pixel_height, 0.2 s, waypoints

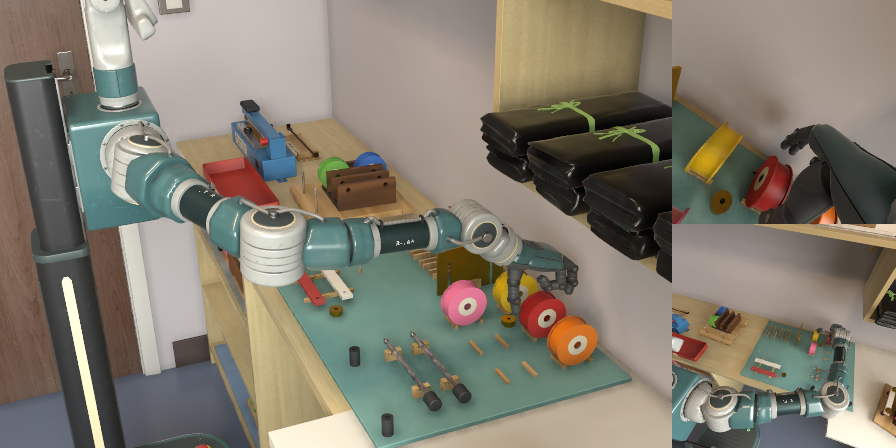R 319 750 1271, 20 98 7, 92 -21 33, 83, tips 15 -2 124, 24 96 126, 7 95 125, -10 40 66, -22 39 60. Base. Camera 833, -2 43 90, 100 4 0

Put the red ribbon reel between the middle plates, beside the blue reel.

R540304067500500500501t500501500i500500500r500500500l500500500 B500500500
